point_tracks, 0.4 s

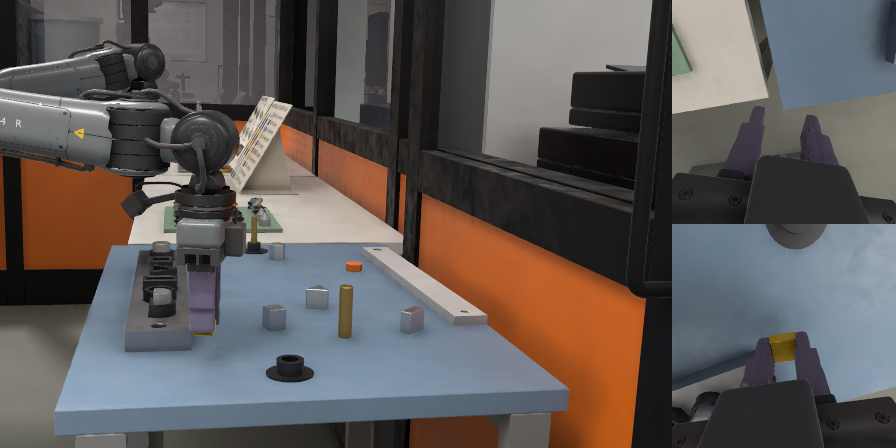R -155 111 974, -3 99 17, -2 16 -99, 23. L -378 -104 1610, -3 99 17, -17 16 -97, 37. Base. Camera 333, 3 -99 -17
0: (204.5, 216.8, 0.955)
1: (207.0, 312.0, 0.995)
2: (200.5, 322.0, 0.953)
10: (141.3, 107.8, 1.590)
11: (135.9, 171.1, 1.583)
12: (147.5, 168.3, 1.638)
base: (0.000, 0.000, 0.000)

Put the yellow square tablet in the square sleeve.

0: (189.9, 179.4, 1.043)
1: (191.4, 269.1, 1.079)
2: (188.0, 274.8, 1.046)
10: (141.1, 107.7, 1.590)
11: (135.7, 171.1, 1.583)
12: (147.3, 168.3, 1.638)
